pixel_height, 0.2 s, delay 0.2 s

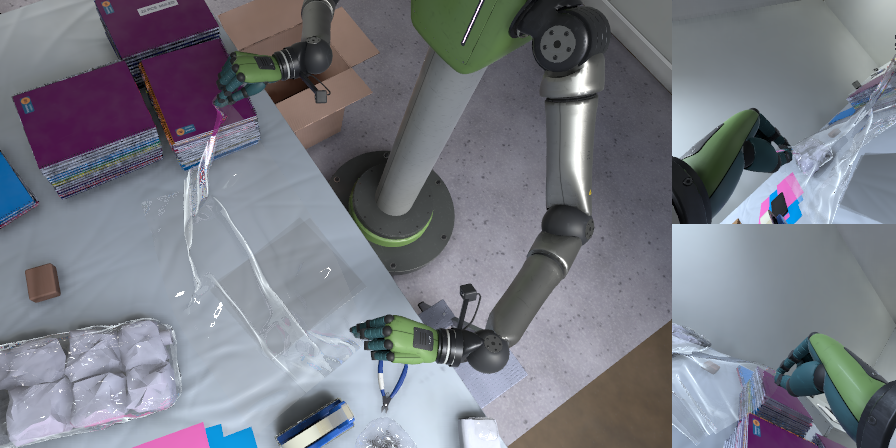R -155 902 648, -73 59 -34, -53 -81 -25, 0, tips 15 40 125, 17 52 126, 7 45 63, -10 43 56, -22 42 51. L 125 911 181, -77 63 8, 63 77 -8, 0, tips 13 -40 125, 17 -51 126, 7 -45 63, -10 -43 56, -22 -42 51. Camera 1163, 9 92 39, 100 -9 0

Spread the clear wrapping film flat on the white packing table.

R221100257501500500500t501511496i501490496m500499501r500500500l500500500 L358330248501501500501t503489496i501510497m500500500r500500500l500500500
